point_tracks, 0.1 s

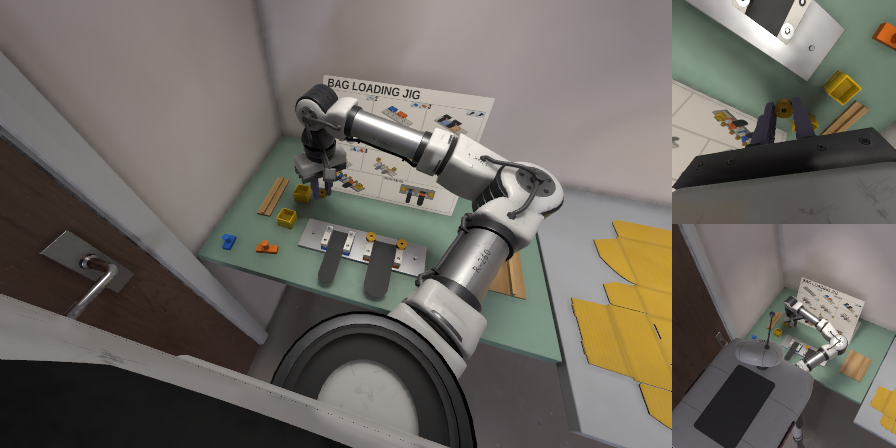R -36 -82 638, -1 59 80, -88 38 -29, 23. Base. Camera 1375, 0 -59 -81
0: (319.2, 153.1, 0.541)
1: (328.6, 188.5, 0.644)
2: (313.6, 194.2, 0.631)
base: (0.000, 0.000, 0.000)

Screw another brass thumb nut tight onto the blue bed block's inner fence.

0: (323.9, 156.8, 0.531)
1: (328.0, 193.0, 0.632)
2: (322.5, 197.3, 0.623)
